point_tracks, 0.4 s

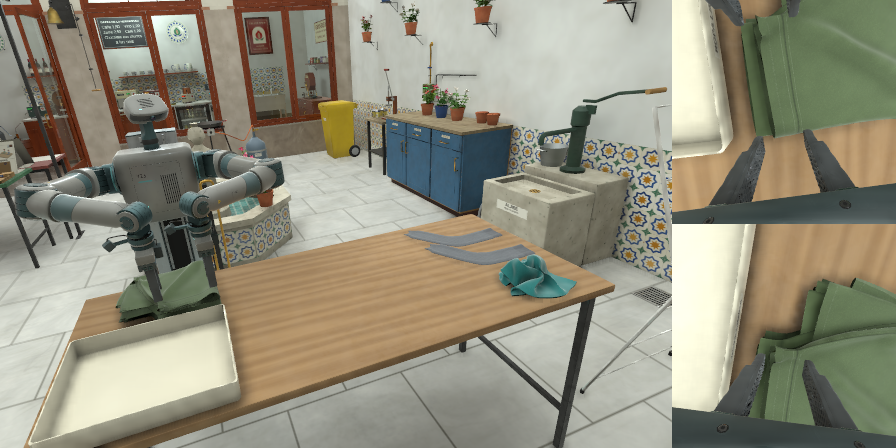R -552 210 1211, 3 89 46, -41 -41 82, 52. L -403 174 1266, 4 89 46, -41 -40 82, 54. Base. Camera 728, -7 -92 -39
0: (146.6, 258.1, 1.156)
1: (156.9, 297.5, 1.182)
2: (156.0, 284.7, 1.241)
10: (203.3, 244.9, 1.211)
11: (208.8, 271.1, 1.296)
12: (212.1, 283.0, 1.236)
base: (0.000, 0.000, 0.000)

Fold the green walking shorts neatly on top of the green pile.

0: (152.2, 265.5, 1.169)
1: (162.3, 304.1, 1.196)
2: (161.2, 291.5, 1.253)
10: (203.6, 253.3, 1.220)
11: (209.0, 279.1, 1.304)
12: (212.2, 290.7, 1.246)
